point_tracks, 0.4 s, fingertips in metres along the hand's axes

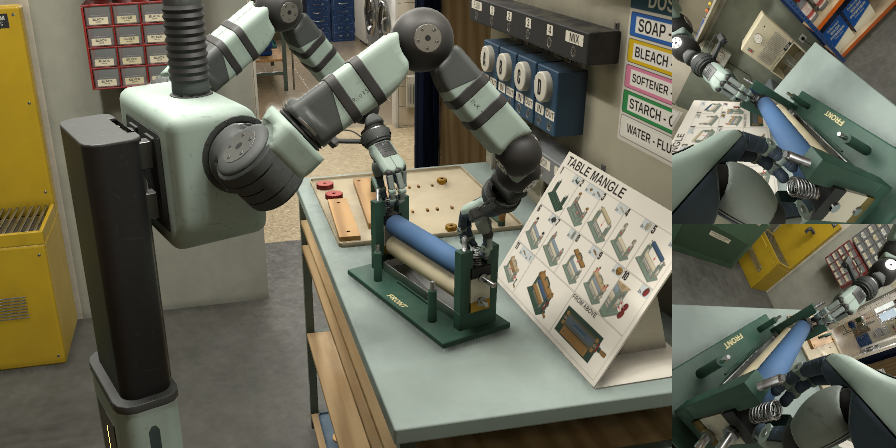R 250 43 1413, 10 89 44, -46 -34 82, 28, tips 13 18 104, 20 59 105, 5 59 105, -8 34 52. L 112 -54 1661, 12 91 38, -46 -29 84, 27, tips 13 -19 104, 21 -58 105, 5 -59 105, -8 -36 50. Base. Camera 1605, -3 -93 -38
0: (474.6, 185.0, 1.361)
1: (484.8, 252.1, 1.393)
2: (468.3, 242.1, 1.433)
3 thumb: (0.013, 0.018, 0.104)
4 index: (0.020, 0.059, 0.105)
5 middle: (0.005, 0.059, 0.105)
6 ring: (-0.008, 0.034, 0.052)
10: (382.8, 142.3, 1.615)
11: (382.8, 194.3, 1.681)
12: (394.5, 200.3, 1.641)
13 thumb: (0.013, -0.019, 0.104)
14 index: (0.021, -0.058, 0.105)
15 middle: (0.005, -0.059, 0.105)
16 ring: (-0.008, -0.036, 0.050)
base: (0.000, 0.000, 0.000)

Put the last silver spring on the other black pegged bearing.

0: (474.6, 182.9, 1.360)
1: (485.1, 250.3, 1.392)
2: (468.0, 239.9, 1.433)
3 thumb: (0.013, 0.018, 0.105)
4 index: (0.020, 0.061, 0.106)
5 middle: (0.005, 0.060, 0.105)
6 ring: (-0.008, 0.034, 0.057)
10: (382.9, 139.5, 1.613)
11: (382.6, 191.6, 1.680)
12: (394.8, 197.8, 1.638)
13 thumb: (0.013, -0.018, 0.104)
14 index: (0.020, -0.060, 0.105)
15 middle: (0.006, -0.061, 0.105)
16 ring: (-0.008, -0.034, 0.056)
